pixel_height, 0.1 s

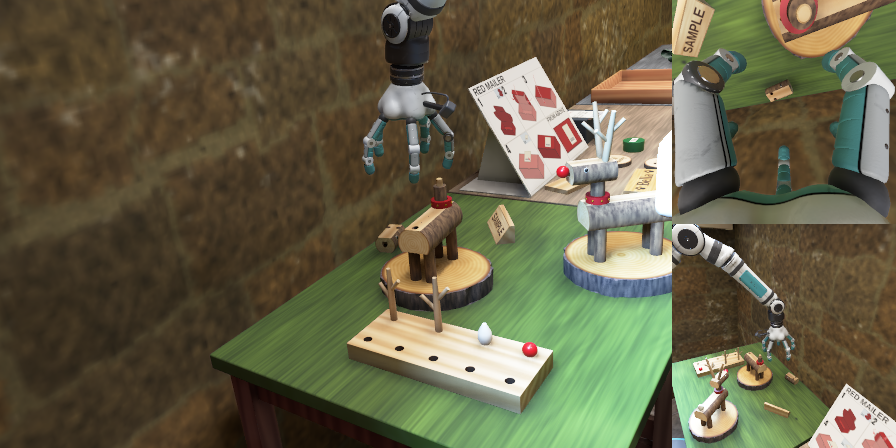R 89 339 1152, -8 99 10, -96 -11 25, 134, tips 0 -74 147, 71 -24 147, 44 61 147, -44 61 147, -72 -23 147. Base. Camera 544, -5 36 93, 99 13 0

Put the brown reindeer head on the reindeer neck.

R399170178505505505484t500504500i491503500m494491500r506491500l510503500
